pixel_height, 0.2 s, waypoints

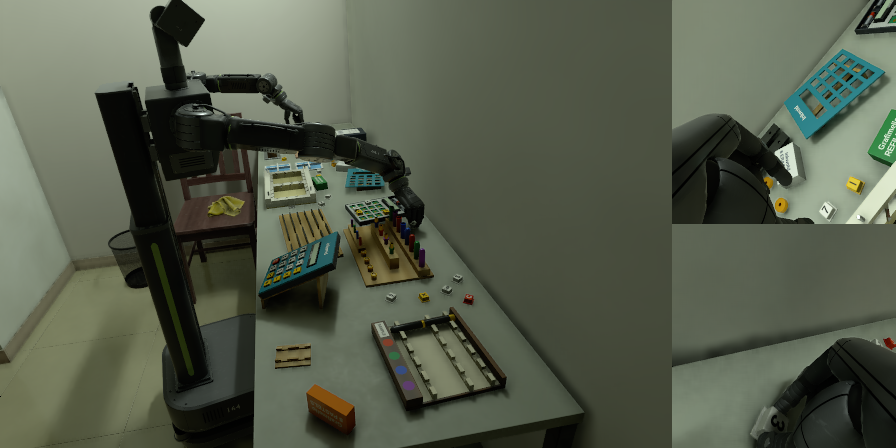R 205 621 1202, 0 100 0, 63 0 -78, 7, tips 12 26 105, 13 53 106, 5 37 58, -8 34 52, -18 33 47. L -191 429 1719, 0 100 0, -100 0 7, 17, tips 13 -18 105, 13 -60 106, 5 -37 62, -8 -34 56, -18 -33 50. Base. Camera 640, -3 45 89, 100 7 0

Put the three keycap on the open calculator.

R412216037501483500493t500508498i501492498m500500499r500501498l500501499 L295127212500500500499t500500500i500501500m500500500l500500500 B500500500
